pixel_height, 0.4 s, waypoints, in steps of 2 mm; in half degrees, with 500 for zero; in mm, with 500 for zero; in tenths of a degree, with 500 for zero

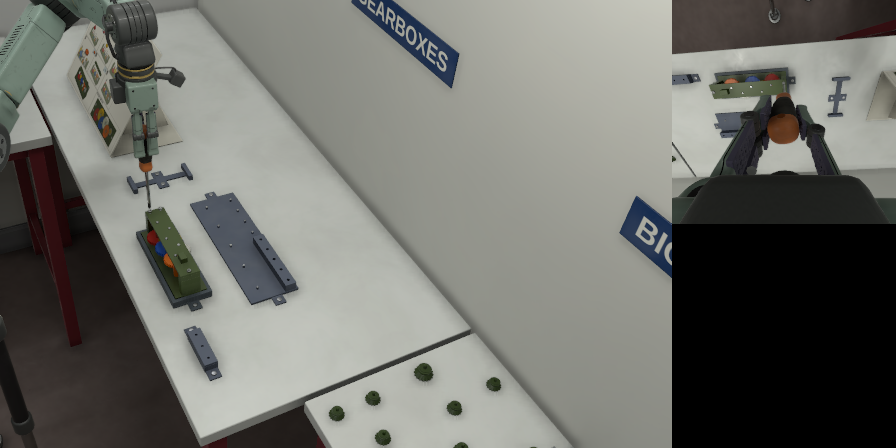R -290 869 1189, 0 100 0, -42 0 91, 31. Base. Camera 1921, 6 66 75, 100 -9 0

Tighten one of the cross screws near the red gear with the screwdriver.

R142140526500396500471 B500500500
